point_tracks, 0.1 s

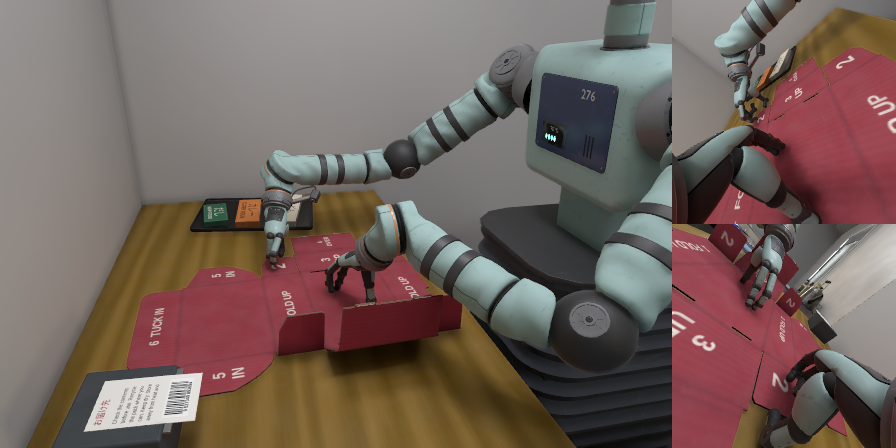R -121 80 1000, -2 96 27, -11 27 -96, 25, tips 13 13 91, 13 65 91, 5 37 63. L 30 131 862, -3 91 42, 69 33 -65, 81, tips 13 8 104, 18 -86 105, 4 -86 105. Base. Camera 481, 0 -91 -40
0: (276.3, 205.5, 0.968)
1: (279.4, 257.6, 1.022)
2: (274.6, 265.0, 0.979)
3: (0.013, 0.013, 0.091)
4: (0.013, 0.065, 0.091)
5: (0.005, 0.037, 0.063)
10: (355.0, 236.1, 0.811)
11: (372.4, 307.9, 0.829)
12: (332.8, 284.2, 0.894)
13: (0.013, 0.008, 0.104)
14: (0.018, -0.086, 0.105)
15: (0.004, -0.086, 0.105)
base: (0.000, 0.000, 0.000)

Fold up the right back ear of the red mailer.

0: (276.5, 207.4, 0.963)
1: (279.7, 259.5, 1.017)
2: (274.8, 267.1, 0.974)
3: (0.013, 0.014, 0.090)
5: (0.005, 0.037, 0.062)
10: (355.0, 241.8, 0.814)
11: (372.5, 312.8, 0.833)
12: (333.9, 289.5, 0.897)
13: (0.014, 0.005, 0.105)
15: (0.004, -0.086, 0.106)
